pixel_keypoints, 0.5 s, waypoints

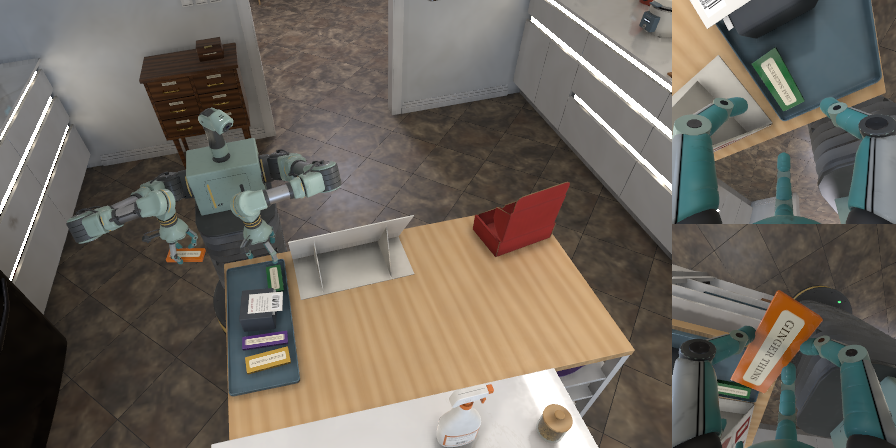R -540 95 1656, 8 69 72, 5 -72 69, 48, tips 0 -44 147, 19 18 144, -19 18 143. L -246 97 1636, 16 67 72, -97 24 -1, 92, tips 0 54 147, 47 -27 147, -47 -27 147. Base. Camera 1370, -8 -69 -72

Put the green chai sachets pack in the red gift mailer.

R326500497337543501337527495t500526493i497482495m503483496 L427521509419560509453547508t500500500i500499500m500500500 B500500500
